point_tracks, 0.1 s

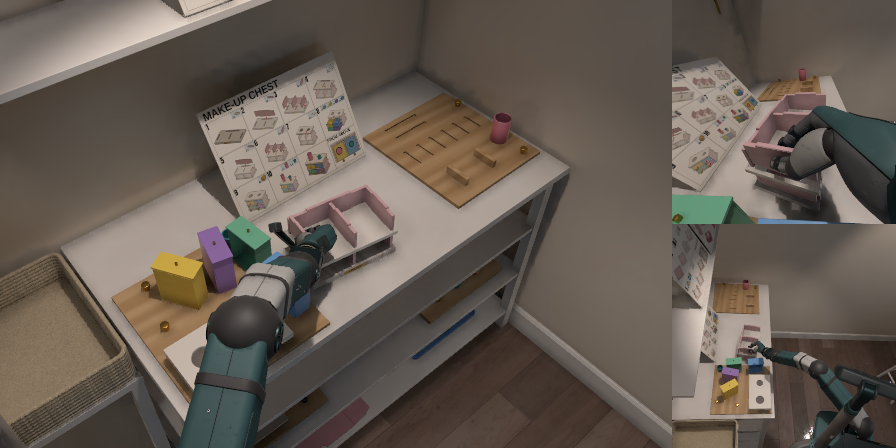R -71 28 1447, -44 -2 90, 84 -37 40, 3, tips 15 37 124, 20 54 126, 4 55 125. Base. Camera 1980, 0 -69 -73
0: (326.3, 237.8, 1.339)
1: (298.7, 237.5, 1.442)
2: (307.6, 233.5, 1.452)
3: (0.015, 0.037, 0.124)
4: (0.020, 0.054, 0.126)
5: (0.004, 0.055, 0.125)
base: (0.000, 0.000, 0.000)

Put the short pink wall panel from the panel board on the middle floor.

0: (325.5, 239.1, 1.346)
1: (298.7, 238.7, 1.450)
2: (306.4, 235.3, 1.458)
3: (0.017, 0.050, 0.120)
4: (0.020, 0.044, 0.121)
5: (0.004, 0.049, 0.123)
